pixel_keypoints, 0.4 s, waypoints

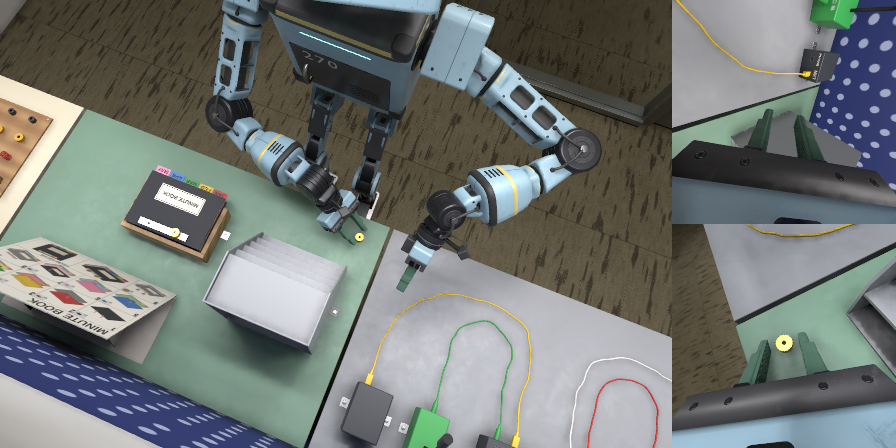R 58 28 1363, 55 64 54, -61 75 -27, 40. L 162 139 1179, -38 81 44, -33 32 -89, 30. Base. Camera 1324, 2 -32 -95

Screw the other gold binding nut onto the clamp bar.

R498474504527504504516529504 L590526500 B500500500
